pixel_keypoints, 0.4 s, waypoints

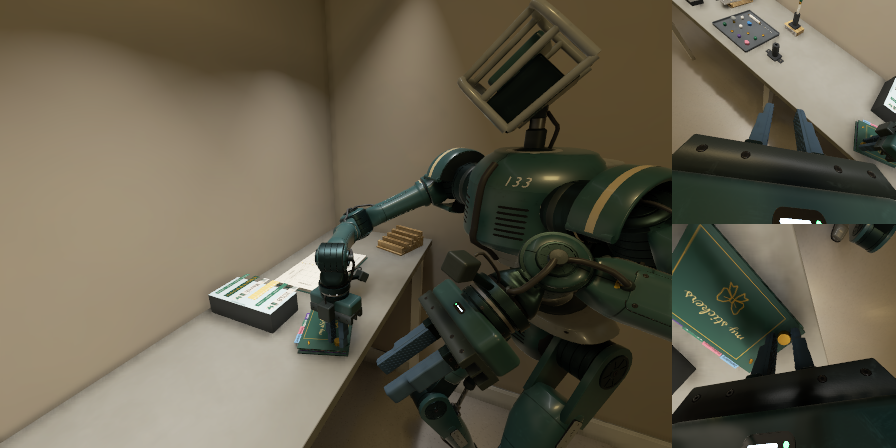R 4 267 708, 5 95 32, 81 15 -57, 21. L 66 174 351, -77 62 14, -9 -32 94, 30. Base. Camera 510, -5 -95 -31

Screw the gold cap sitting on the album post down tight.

R498605503500668499502676505 L643633500 B500500500
